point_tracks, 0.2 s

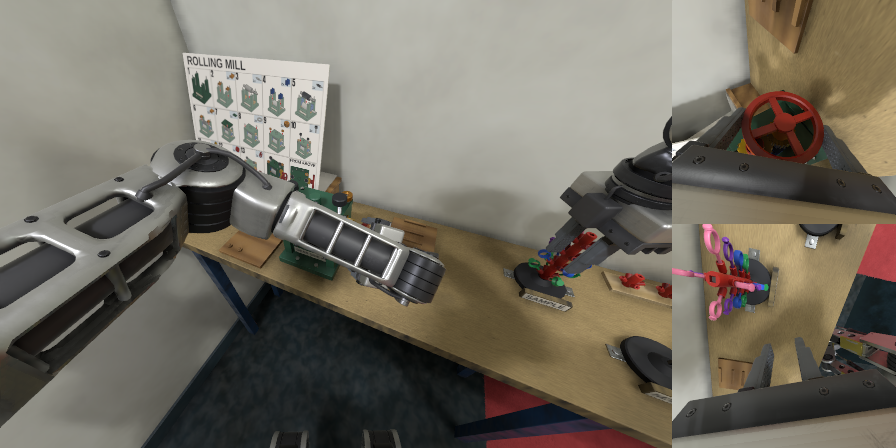R 366 50 355, 0 72 70, 2 70 -72, 31. L 55 48 505, -26 -10 96, -28 96 3, 101. Base. Camera 1296, 0 -72 -70
0: (636.7, 193.6, 0.272)
1: (554.2, 242.6, 0.374)
2: (578.5, 268.2, 0.337)
10: (384.3, 257.7, 0.389)
11: (351.6, 270.0, 0.506)
12: (367.0, 218.4, 0.503)
base: (0.000, 0.000, 0.000)

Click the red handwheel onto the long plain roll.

0: (638.3, 193.6, 0.272)
1: (555.4, 242.6, 0.374)
2: (579.8, 268.2, 0.337)
10: (389.7, 259.2, 0.388)
11: (356.1, 268.8, 0.504)
12: (369.9, 221.8, 0.501)
base: (0.000, 0.000, -0.001)
